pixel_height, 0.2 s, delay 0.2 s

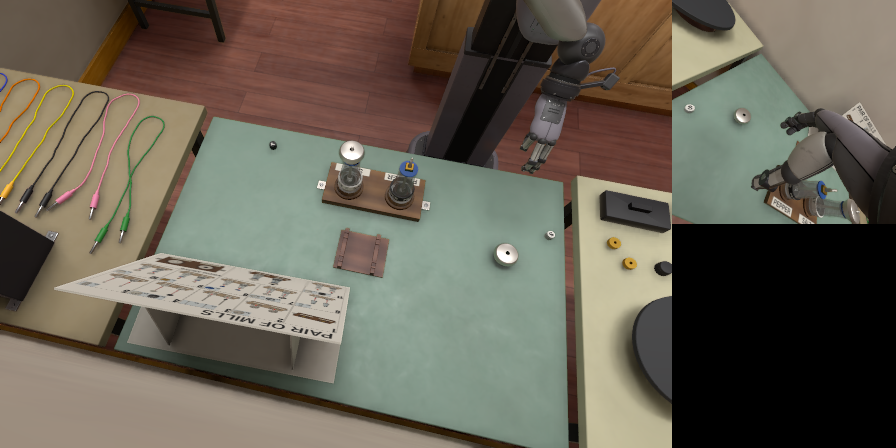R 406 668 463, -1 100 1, -32 1 -95, 73, tips 13 -4 105, 20 82 105, 5 82 105, -8 34 55. Base. Camera 897, 1 91 41, 100 -2 0

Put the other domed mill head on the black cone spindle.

R531150229500500500501t500500500i500500500m500500500r500500500 B495541500
